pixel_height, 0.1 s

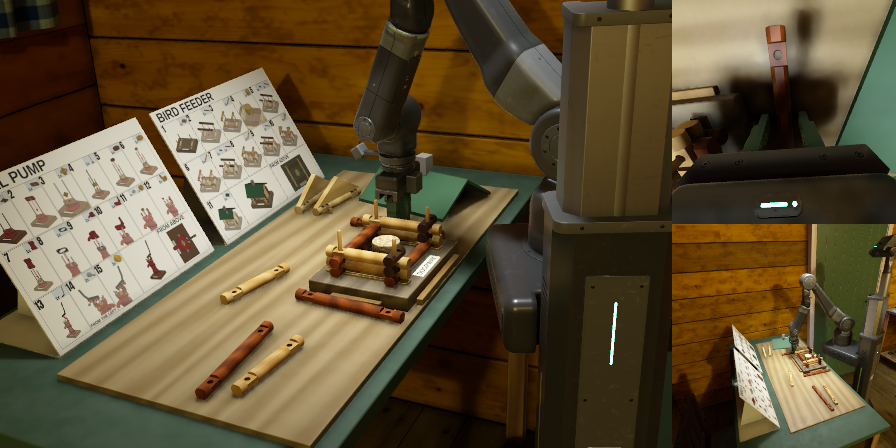R 88 641 1497, 0 100 0, 48 0 88, 40. Base. Camera 669, -2 39 92, 100 6 0

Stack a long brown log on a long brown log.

R398224028500500500480 B500500500
